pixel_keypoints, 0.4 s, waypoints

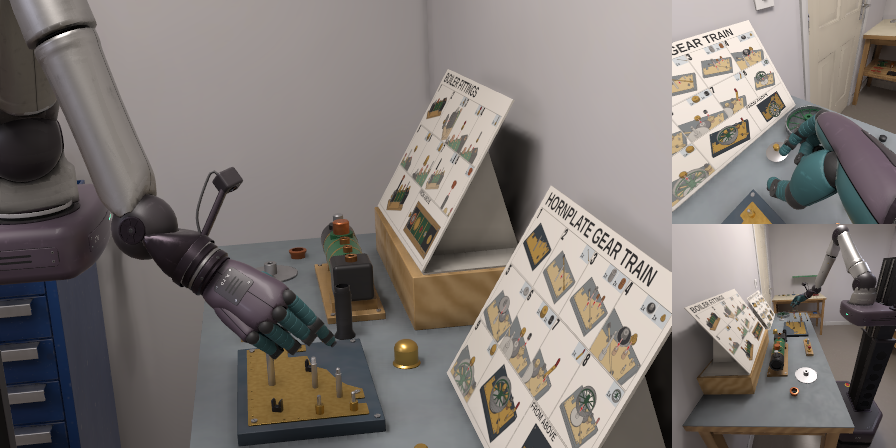R -23 128 1121, 66 56 50, 49 18 -85, 17, tips 15 24 125, 15 69 126, 6 43 75, -10 40 66, -21 39 60. Base. Camera 584, -6 -96 -27

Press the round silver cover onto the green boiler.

R419593522493689486492706486t500500500i500500500m500500500r500500500l500500500 B500500500
